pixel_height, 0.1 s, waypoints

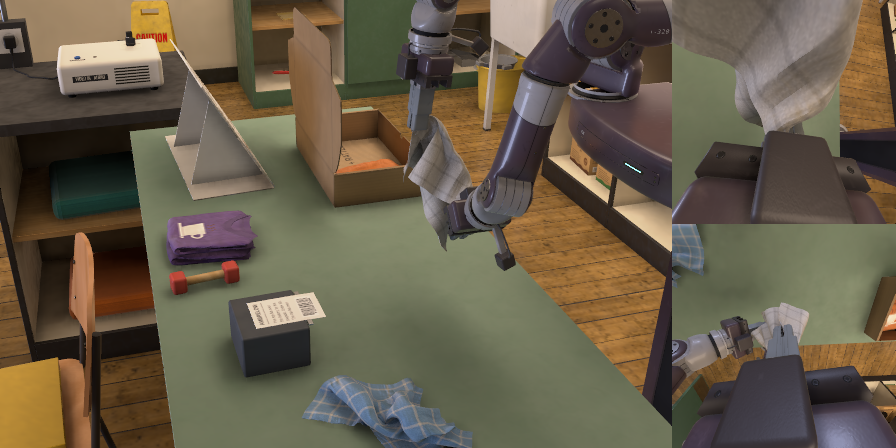R 133 486 1294, -10 99 -2, -40 -2 92, 2. L 208 678 1262, -19 67 72, 97 0 25, 6. Base. Camera 815, 0 47 89, 100 1 0

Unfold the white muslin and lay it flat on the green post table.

R418124319502486499503 L462228154493500498495 B500500500
